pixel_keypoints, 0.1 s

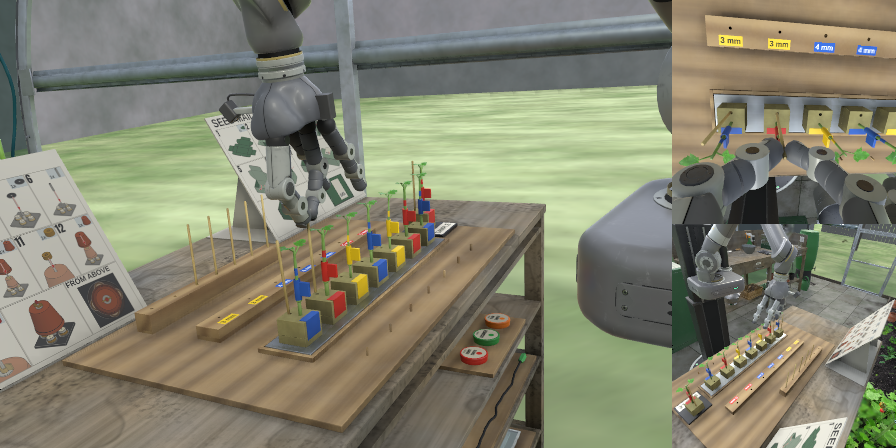R -41 -23 869, 15 93 35, 46 -37 81, 0, tips 0 -13 176, 30 106 171, 0 10 178, -30 107 170. Camera 381, -8 -96 -26

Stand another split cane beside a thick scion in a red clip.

R455346501466479501473472501t500503499i500500500m500494498r500501500
